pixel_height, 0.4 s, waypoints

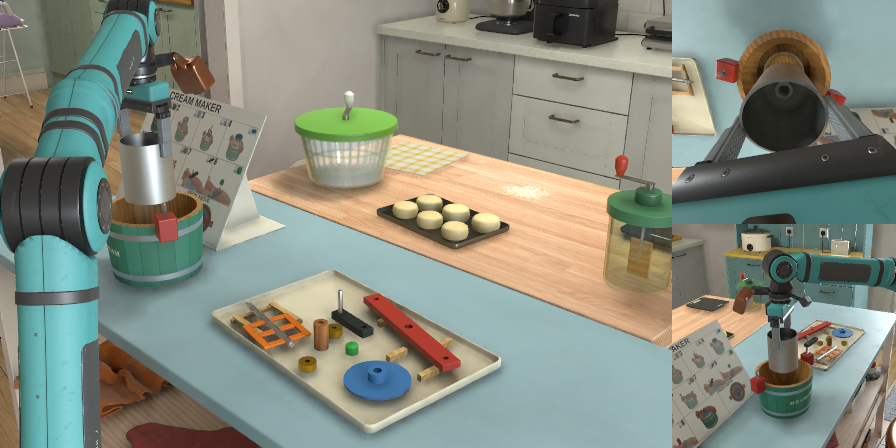R -358 440 1460, 0 100 0, -81 0 58, 94. Camera 691, 0 38 92, 100 1 0

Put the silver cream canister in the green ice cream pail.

R149186170500500500490
